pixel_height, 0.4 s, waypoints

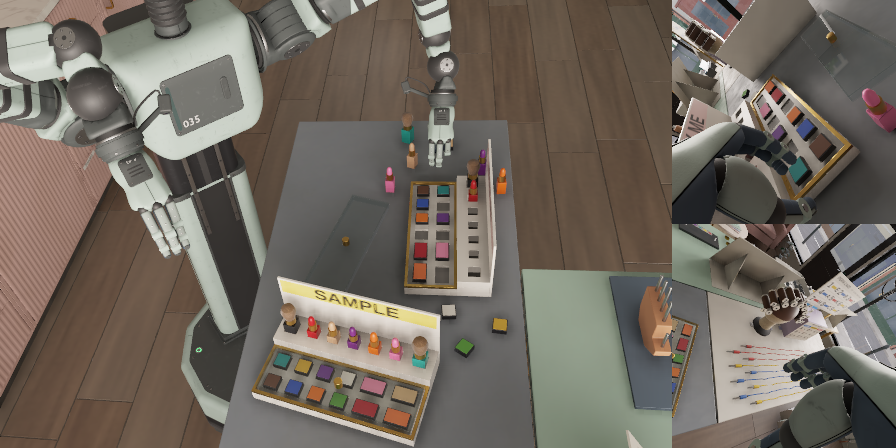R -310 670 658, 0 100 0, 53 0 -85, 81, tips 13 -10 103, 18 89 104, 3 90 105, -11 90 102. L 122 1031 1167, -2 100 -1, 10 1 99, 33, tips 12 -16 104, 20 -62 106, 5 -62 105, -9 -34 55. Base. Camera 1120, -8 72 69, 99 10 0

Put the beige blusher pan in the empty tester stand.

R168223449500500500500 L446127061501500498500t500500500i500500500m500500500r500500500 B500500500
